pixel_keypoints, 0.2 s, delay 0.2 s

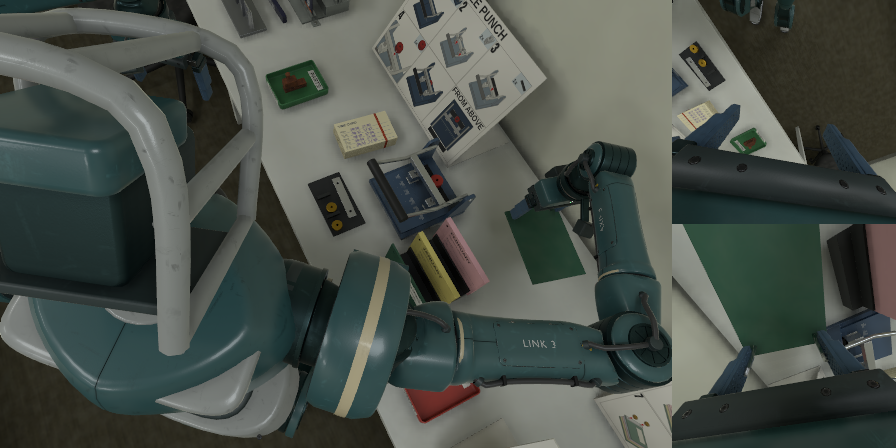R 408 -30 871, -8 31 95, -98 17 -13, 84. L -275 -239 726, -5 38 93, -95 -29 6, 110. Base. Camera 1745, 5 -38 -93

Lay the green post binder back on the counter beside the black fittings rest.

R695408459688453458642445471 L312202500 B500500500
